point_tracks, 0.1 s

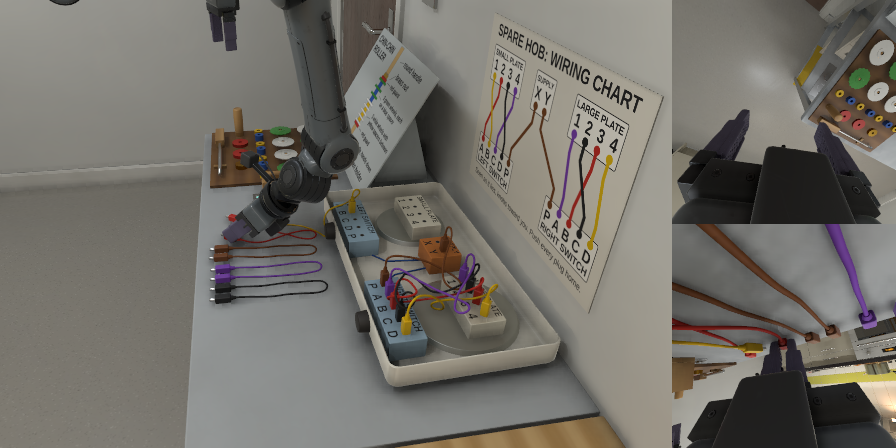R -193 15 1030, -68 42 60, -39 49 -78, 11. L -299 -490 1457, -1 84 54, 49 47 -73, 94. Base. Camera 589, 1 -84 -54
0: (271.6, 202.8, 0.958)
1: (237.4, 226.8, 1.042)
2: (228.7, 234.8, 1.018)
10: (218.6, -7.6, 1.392)
11: (230.7, 45.3, 1.415)
12: (216.3, 35.6, 1.498)
base: (0.000, 0.000, 0.000)

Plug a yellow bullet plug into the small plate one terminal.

0: (271.5, 203.0, 0.957)
1: (239.5, 225.1, 1.048)
2: (226.4, 237.1, 1.012)
10: (218.6, -7.6, 1.392)
11: (230.7, 45.3, 1.415)
12: (216.3, 35.7, 1.498)
